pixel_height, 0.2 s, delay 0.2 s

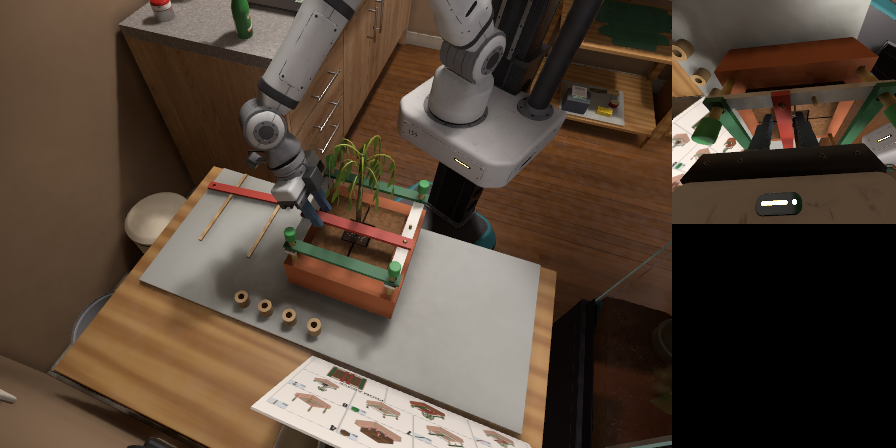R -40 630 469, 39 91 -16, 37 0 93, 32. Camera 797, -1 82 57, 100 1 0

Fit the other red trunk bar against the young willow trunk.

R307200187500500500500
